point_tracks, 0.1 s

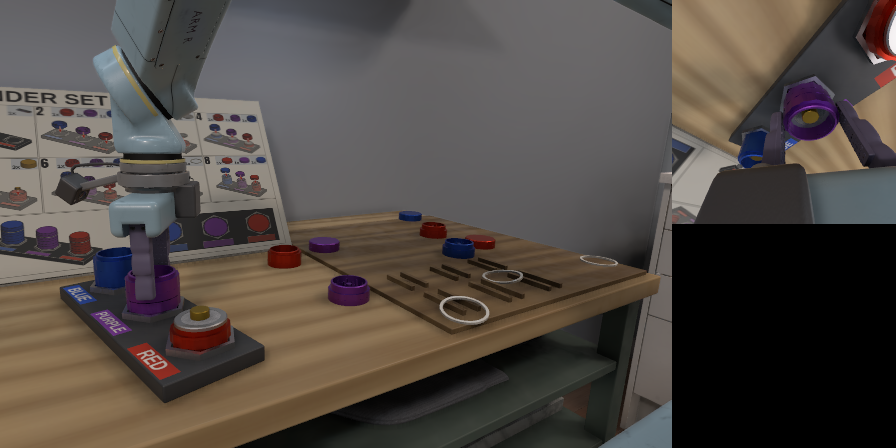R -192 49 477, -2 98 21, 13 21 -97, 51. Base. Camera 206, 2 -98 -21
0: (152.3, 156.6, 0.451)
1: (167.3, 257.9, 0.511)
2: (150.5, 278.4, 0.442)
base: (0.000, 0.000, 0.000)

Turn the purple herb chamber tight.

0: (162.3, 157.7, 0.453)
1: (188.2, 260.4, 0.507)
2: (149.2, 276.9, 0.450)
